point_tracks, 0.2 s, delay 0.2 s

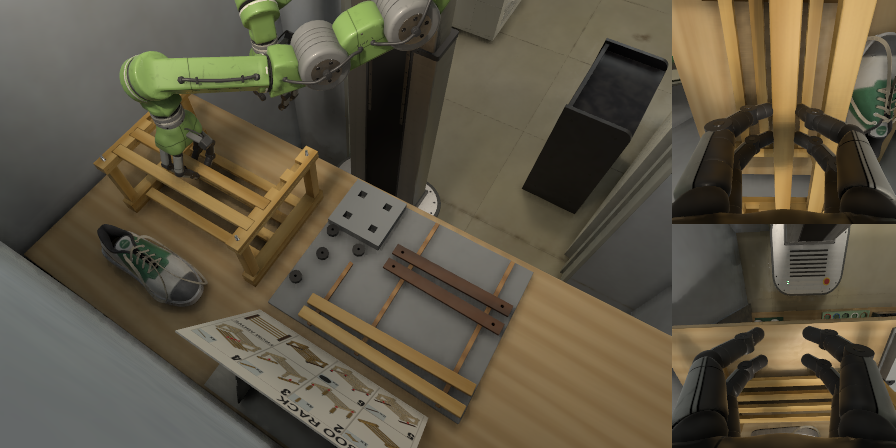R -149 -319 1198, 4 49 87, 83 47 -31, 42, tips 18 -29 147, 18 29 147, -18 29 147, -18 -28 147. L -308 -128 1049, 6 50 87, -55 74 -39, 20, tips 18 18 146, 18 -18 146, -18 -18 145, -18 18 145. Base. Camera 1024, -4 -49 -87
0: (267.2, 56.8, 1.094)
1: (265.5, 90.2, 1.208)
2: (285.1, 99.8, 1.189)
3: (0.018, -0.029, 0.147)
4: (0.018, 0.029, 0.147)
5: (-0.018, 0.029, 0.147)
6: (-0.018, -0.028, 0.147)
10: (174.8, 127.6, 0.945)
11: (187.9, 170.8, 1.042)
12: (200.0, 158.1, 1.057)
13: (0.018, 0.018, 0.146)
14: (0.018, -0.018, 0.146)
15: (-0.018, -0.018, 0.145)
16: (-0.018, 0.018, 0.145)
base: (0.000, 0.000, 0.000)

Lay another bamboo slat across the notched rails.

0: (267.7, 56.3, 1.094)
1: (265.9, 89.7, 1.208)
2: (285.5, 99.3, 1.189)
4: (0.018, 0.030, 0.147)
10: (175.7, 127.7, 0.946)
11: (191.0, 168.5, 1.045)
12: (198.6, 160.5, 1.054)
13: (0.018, -0.002, 0.138)
14: (0.018, 0.010, 0.133)
15: (-0.018, 0.008, 0.133)
16: (-0.018, -0.008, 0.133)
